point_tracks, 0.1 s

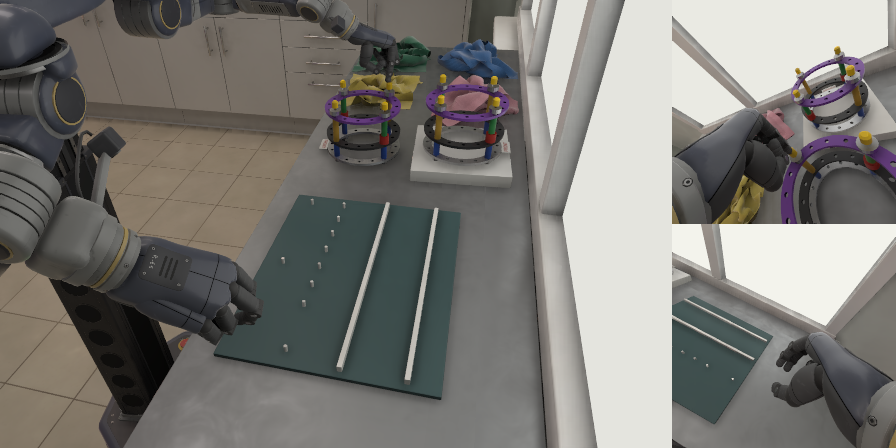R -124 92 556, 10 53 84, 98 7 -16, 24, tips 15 27 125, 24 66 125, 7 67 125, -10 40 66, -22 39 60. L 120 -349 1205, 27 79 55, -95 30 4, 0, tips 21 -44 80, 17 -49 125, 6 -44 74, -10 -40 66, -22 -39 60. Base. Camera 641, -4 -79 -62
0: (183.3, 254.9, 0.455)
1: (202.9, 304.9, 0.560)
2: (240.9, 308.7, 0.553)
3: (0.015, 0.027, 0.125)
4: (0.024, 0.066, 0.125)
5: (0.007, 0.067, 0.125)
6: (-0.010, 0.040, 0.066)
7: (-0.022, 0.039, 0.060)
10: (374.1, 25.7, 1.139)
11: (381.6, 77.7, 1.205)
12: (389.6, 75.1, 1.205)
13: (0.021, -0.044, 0.080)
14: (0.017, -0.049, 0.125)
15: (0.006, -0.044, 0.074)
16: (-0.010, -0.040, 0.066)
17: (-0.022, -0.039, 0.060)
base: (0.000, 0.000, 0.000)

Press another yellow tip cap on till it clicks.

0: (188.0, 253.9, 0.456)
1: (206.3, 304.1, 0.561)
2: (244.7, 308.0, 0.554)
3: (0.015, 0.027, 0.124)
4: (0.024, 0.067, 0.125)
5: (0.006, 0.067, 0.125)
7: (-0.021, 0.039, 0.060)
10: (368.5, 20.3, 1.136)
11: (375.6, 72.9, 1.203)
12: (383.7, 70.4, 1.202)
13: (0.022, -0.044, 0.080)
14: (0.016, -0.050, 0.125)
15: (0.006, -0.044, 0.075)
